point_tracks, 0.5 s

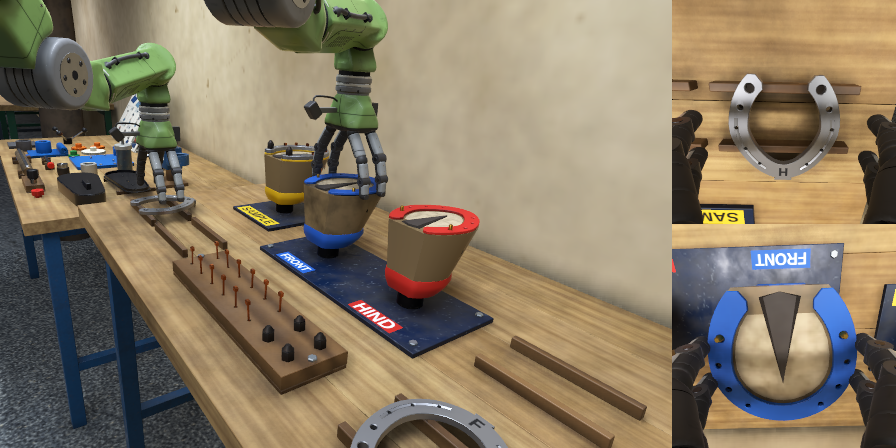R 19 -78 834, -6 94 33, -59 -30 75, 124, tips 19 -71 147, 18 69 147, -18 68 147, -18 -71 147. L -385 -76 1026, -6 94 33, -59 -30 75, 126, tips 19 80 144, 18 -79 144, -18 -80 143, -18 79 144. Base. Camera 346, 6 -94 -33
0: (350.8, 110.2, 0.795)
1: (372.0, 189.2, 0.780)
2: (322.6, 170.5, 0.888)
3: (0.019, -0.071, 0.147)
4: (0.018, 0.069, 0.147)
5: (-0.018, 0.068, 0.147)
6: (-0.018, -0.071, 0.147)
10: (155.1, 132.7, 0.986)
11: (148.7, 180.3, 1.080)
12: (169.7, 196.6, 0.971)
13: (0.019, 0.080, 0.144)
14: (0.018, -0.079, 0.144)
15: (-0.018, -0.080, 0.143)
16: (-0.018, 0.079, 0.144)
base: (0.000, 0.000, 0.000)

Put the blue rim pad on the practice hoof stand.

0: (351.3, 110.9, 0.796)
1: (372.5, 190.0, 0.780)
2: (322.3, 170.7, 0.889)
3: (0.019, -0.075, 0.147)
4: (0.018, 0.072, 0.147)
5: (-0.018, 0.070, 0.147)
6: (-0.018, -0.073, 0.146)
10: (155.8, 144.5, 0.996)
11: (150.0, 190.6, 1.091)
12: (170.8, 207.7, 0.981)
13: (0.019, 0.073, 0.147)
14: (0.018, -0.069, 0.146)
15: (-0.018, -0.070, 0.147)
16: (-0.018, 0.070, 0.147)
